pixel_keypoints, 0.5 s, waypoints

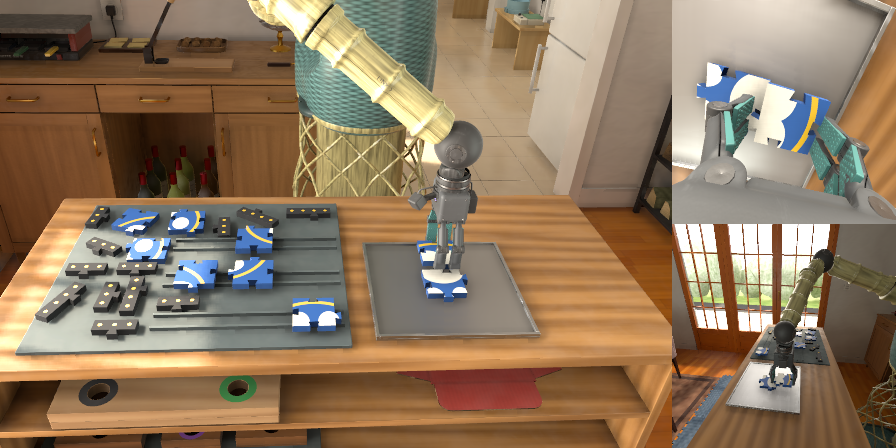R 215 51 1200, -3 84 54, -4 -54 84, 82. Base. Camera 725, 2 -84 -53

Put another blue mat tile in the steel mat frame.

R613462503611559505601519501 B500500500
